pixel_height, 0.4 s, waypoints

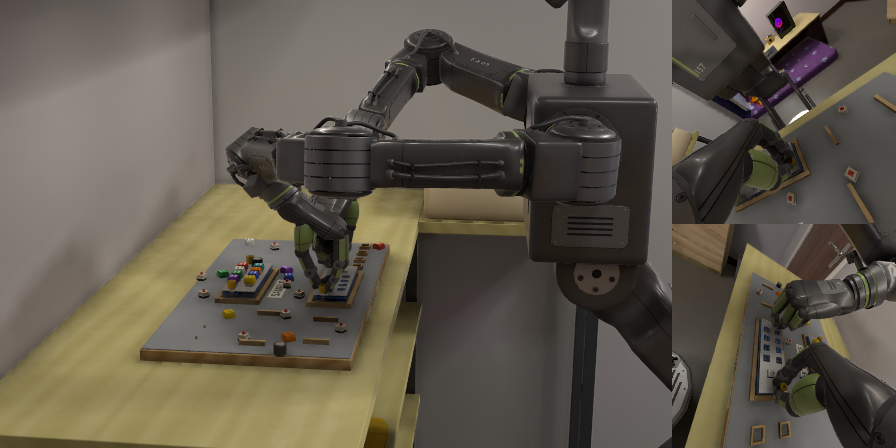R 2 529 1775, 1 100 0, -56 1 -83, 7, tips 15 35 124, 24 52 125, 6 63 125, -10 40 66, -21 39 59. L -23 526 1644, 1 100 0, -100 1 8, 0, tips 14 -39 124, 23 -60 126, 6 -49 124, -10 -43 56, -22 -41 51. Base. Camera 581, 0 26 97, 100 0 0

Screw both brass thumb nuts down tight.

R337258052501564500493t502522492i498492496m499489495r500500495l500500497 L321280054500500500499t502479491i497521491m500499501r500500500l500500501 B500500500
